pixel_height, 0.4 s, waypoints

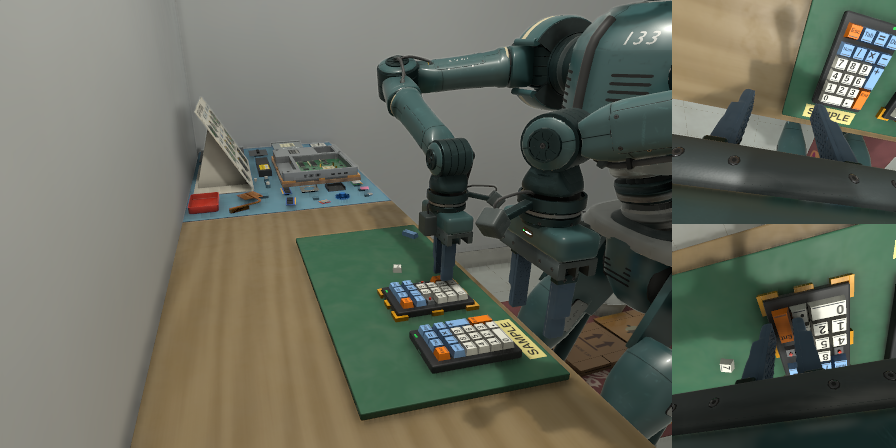R 183 394 752, 0 100 0, 22 -1 -98, 20. L 232 313 484, 0 100 0, -22 0 97, 60. Base. Camera 447, -1 37 93, 100 3 0

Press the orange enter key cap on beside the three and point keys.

R442269053500500500487 L534310134 B500500500
